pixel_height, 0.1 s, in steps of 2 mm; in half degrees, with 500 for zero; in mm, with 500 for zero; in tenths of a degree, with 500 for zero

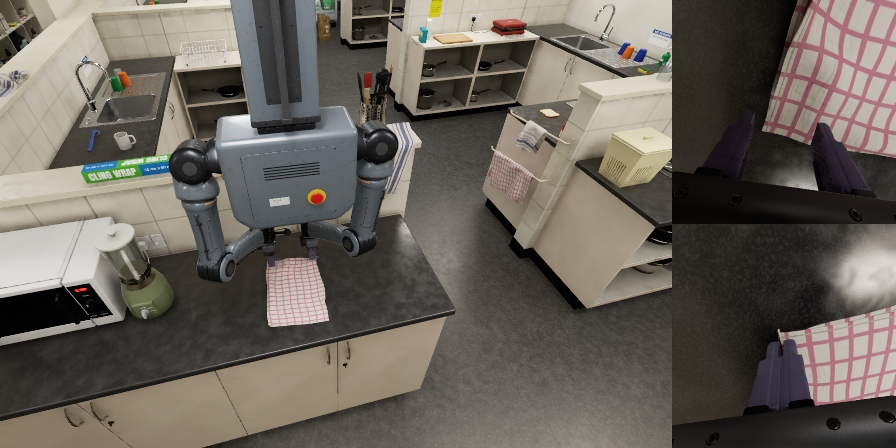R -112 1210 1085, 2 99 -10, 23 -10 -97, 3. L -290 1195 1059, 0 100 0, 18 0 -98, 56. Base. Camera 2139, 0 68 73, 100 0 0

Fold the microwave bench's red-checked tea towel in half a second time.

R311256463500500500497 L270257472 B500500500
